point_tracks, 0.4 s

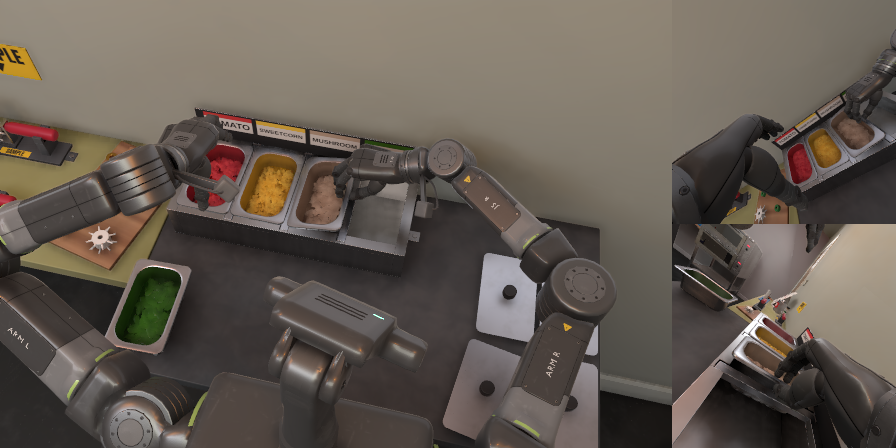R 22 -61 1197, -43 40 81, -87 -43 -24, 7, tips 15 36 124, 23 57 125, 4 58 125, -10 43 56, -22 42 51. L -190 -85 968, 6 32 95, -22 93 -30, 96, tips 15 12 123, 21 -106 124, 4 -106 125, -13 -107 122, -28 -104 102. Base. Camera 1077, 1 -55 -84
0: (376.5, 160.9, 1.100)
1: (352.5, 194.4, 1.200)
2: (340.3, 188.2, 1.194)
3: (0.015, 0.036, 0.124)
4: (0.023, 0.057, 0.125)
5: (0.004, 0.058, 0.125)
6: (-0.010, 0.043, 0.056)
7: (-0.022, 0.042, 0.051)
10: (191.4, 132.6, 0.854)
11: (201.9, 202.4, 0.950)
12: (222.8, 134.8, 0.985)
13: (0.015, 0.012, 0.123)
14: (0.021, -0.106, 0.124)
15: (0.004, -0.106, 0.125)
16: (-0.013, -0.107, 0.122)
17: (-0.028, -0.104, 0.102)
base: (0.000, 0.000, 0.000)

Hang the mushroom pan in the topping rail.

0: (378.1, 160.0, 1.096)
1: (361.4, 197.5, 1.201)
2: (334.1, 183.5, 1.186)
3: (0.015, 0.018, 0.123)
4: (0.023, 0.073, 0.125)
5: (0.006, 0.073, 0.125)
6: (-0.010, 0.041, 0.063)
7: (-0.021, 0.040, 0.056)
10: (191.4, 132.6, 0.855)
11: (201.9, 202.3, 0.951)
12: (222.7, 134.8, 0.985)
